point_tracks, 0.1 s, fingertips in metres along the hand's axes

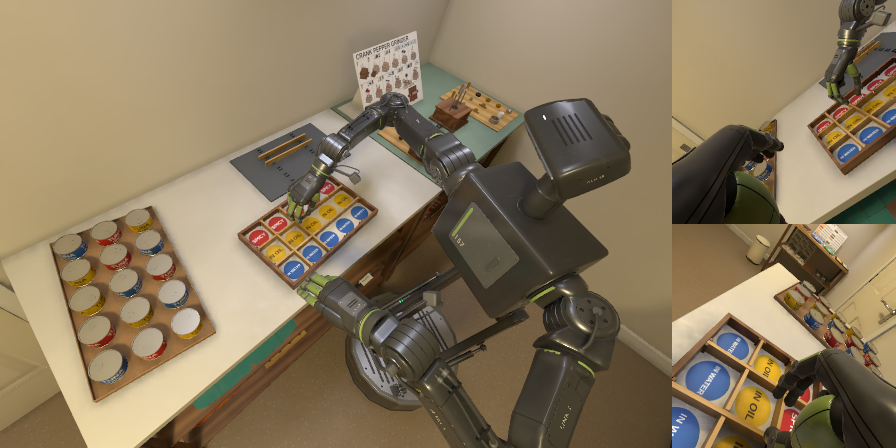R -99 -26 957, -19 65 74, -67 46 -57, 28, tips 15 25 125, 24 68 125, 6 69 125, -10 41 66, -22 39 59. L -8 161 640, -30 38 87, 61 78 -13, 96, tips 15 12 123, 21 -106 124, 4 -106 125, -13 -107 122, -28 -104 102. Base. Camera 851, 12 -59 -80
0: (307.2, 185.0, 0.868)
1: (308.1, 210.7, 0.971)
2: (296.4, 217.9, 0.943)
3 thumb: (0.015, 0.025, 0.125)
4 index: (0.024, 0.068, 0.125)
5 middle: (0.006, 0.069, 0.125)
6 ring: (-0.010, 0.041, 0.066)
7 little: (-0.022, 0.039, 0.059)
10: (352.1, 291.8, 0.535)
11: (349.0, 326.7, 0.632)
12: (314.0, 279.9, 0.647)
13 thumb: (0.015, 0.012, 0.123)
14 index: (0.021, -0.106, 0.124)
15 middle: (0.004, -0.106, 0.125)
16 ring: (-0.013, -0.107, 0.122)
17 little: (-0.028, -0.104, 0.102)
base: (0.000, 0.000, 0.000)

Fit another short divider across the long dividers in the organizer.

0: (307.6, 179.9, 0.851)
1: (308.5, 206.6, 0.954)
2: (296.6, 213.8, 0.926)
4 index: (0.024, 0.069, 0.125)
7 little: (-0.021, 0.039, 0.059)
10: (352.0, 291.9, 0.535)
11: (349.0, 326.8, 0.633)
12: (313.9, 280.1, 0.647)
